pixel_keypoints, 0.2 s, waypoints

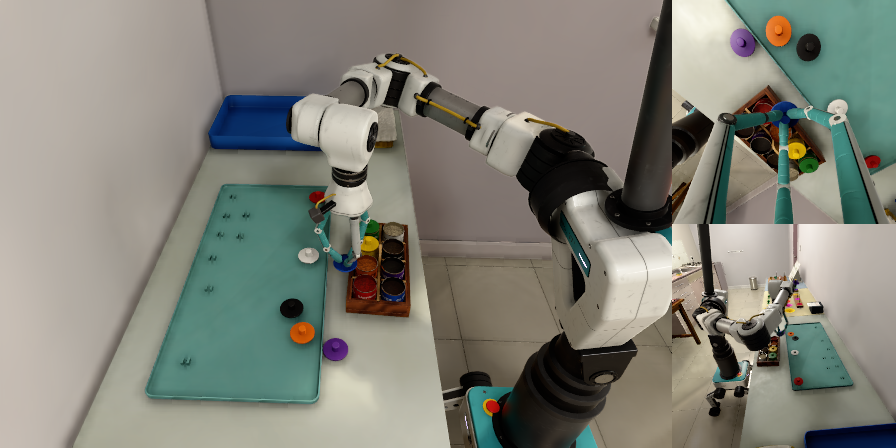R 20 70 882, -1 73 68, -30 -65 70, 8, tips 0 -8 198, 10 6 199, -10 5 200. Base. Camera 753, 0 -74 -67

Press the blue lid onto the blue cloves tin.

R547492484545570481538546493t500519492i472484486m529485485 B500500500
